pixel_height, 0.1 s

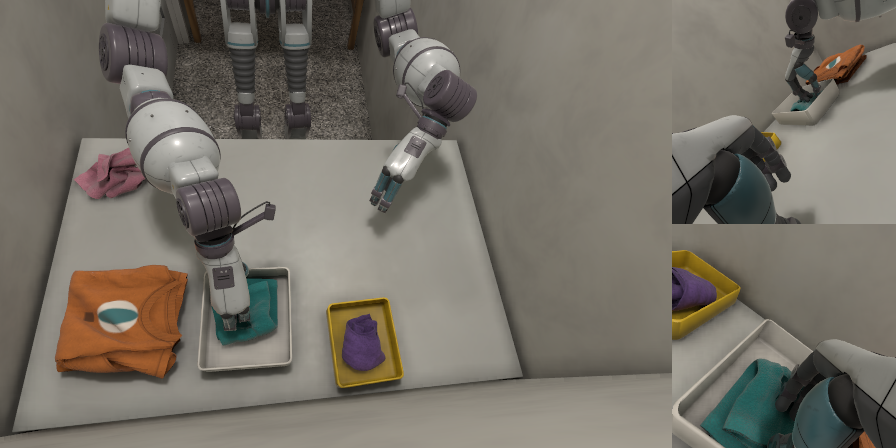R -105 772 175, -2 100 7, 15 7 -99, 27, tips 21 34 153, 30 82 154, 6 82 155. L 211 723 424, -12 97 -21, 48 24 85, 44, tips 21 -26 153, 30 -90 154, 6 -90 154. Base. Camera 822, 12 90 42, 99 -13 0

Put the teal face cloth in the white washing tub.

R238298045500500500501t500500500i500500500m500501500 L383192098500500500499t500500500i500500500m500499500 B500500500
